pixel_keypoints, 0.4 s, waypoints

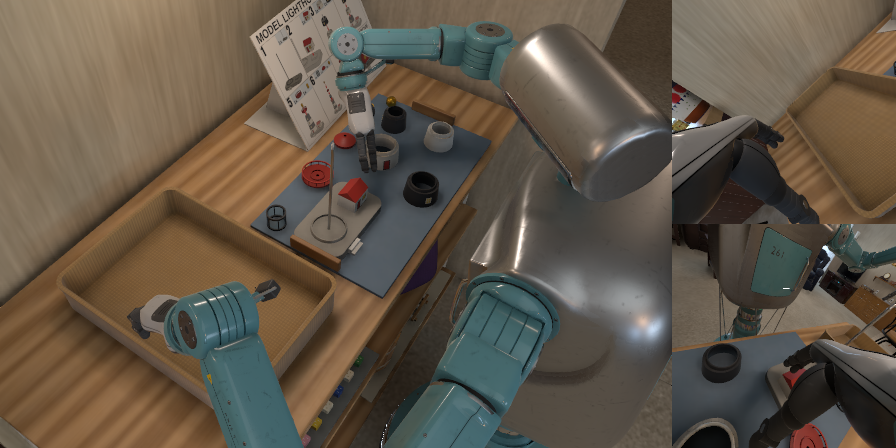R 73 -168 1255, 20 55 81, 1 83 -56, 96, tips 15 -11 123, 21 104 125, 4 104 126. L -212 169 797, -4 64 77, 84 43 -32, 96, tips 15 12 123, 21 -106 124, 4 -106 125. Base. Camera 975, 4 -64 -77

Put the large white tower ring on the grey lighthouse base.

R525291521548334506529385508t500500500i500500500m500500500 L330611499 B500500500
